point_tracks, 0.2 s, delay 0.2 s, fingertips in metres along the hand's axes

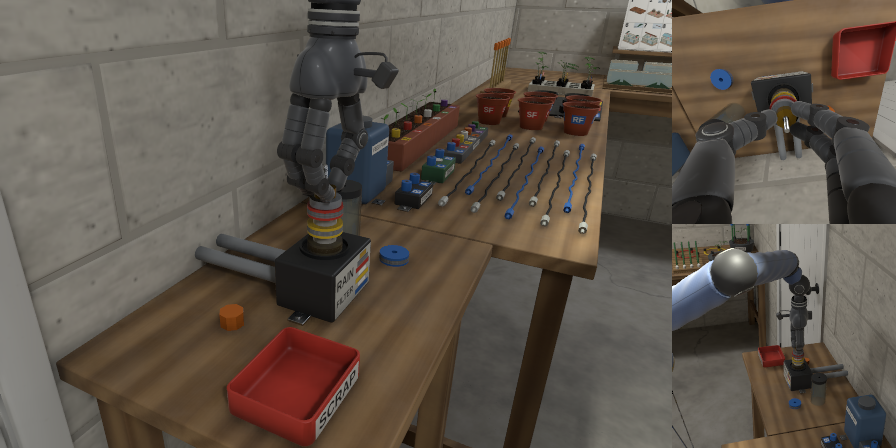R -12 -57 652, -5 91 40, -61 29 -74, 17, tips 0 -21 176, 15 19 177, -15 19 177. Camera 398, 2 -91 -42
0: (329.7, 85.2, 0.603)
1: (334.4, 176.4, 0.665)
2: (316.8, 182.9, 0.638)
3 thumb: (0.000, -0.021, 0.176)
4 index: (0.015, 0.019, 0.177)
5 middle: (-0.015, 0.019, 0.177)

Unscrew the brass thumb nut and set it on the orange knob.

0: (325.9, 84.2, 0.604)
1: (323.6, 176.2, 0.662)
2: (325.0, 181.5, 0.642)
3 thumb: (0.000, -0.013, 0.173)
4 index: (0.015, 0.014, 0.176)
5 middle: (-0.015, 0.012, 0.175)
